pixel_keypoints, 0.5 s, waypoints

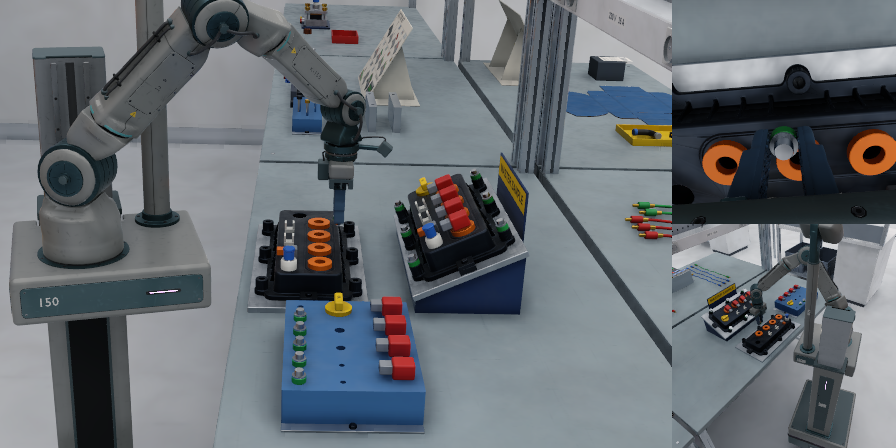R 5 -18 1917, -4 93 36, 3 36 -93, 20. Base. Camera 780, 3 -93 -36

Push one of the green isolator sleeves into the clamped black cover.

R515380558512458554513464560 B500500500
